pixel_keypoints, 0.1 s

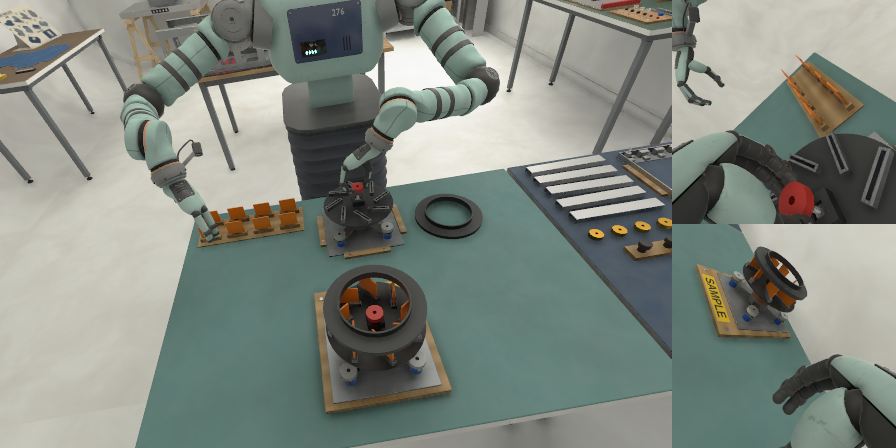R -270 11 732, 10 73 67, 60 50 -63, 42, tips 13 12 104, 20 66 105, 6 67 105. L 52 -92 850, 10 73 67, 95 -28 16, 22, tips 12 -22 104, 20 -57 105, 5 -56 105. Base. Camera 644, -10 -73 -67

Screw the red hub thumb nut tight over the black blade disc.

R348436499366497497375516502t500500500i500500500m500500500 L517383510525445508515449510t501489497i499506498m500504499 B500500500
